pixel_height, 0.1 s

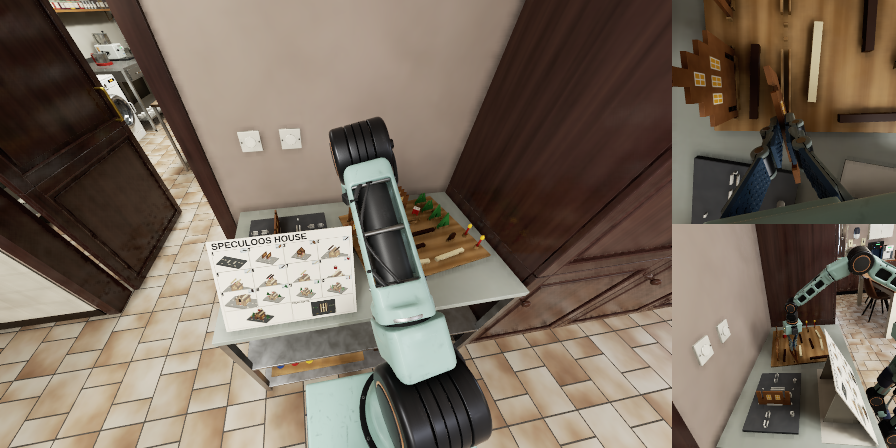R 93 633 672, 15 98 10, 55 0 -84, 6. Base. Camera 743, 0 70 72, 100 0 0

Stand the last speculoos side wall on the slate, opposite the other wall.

R349221113499481500494 B500500500
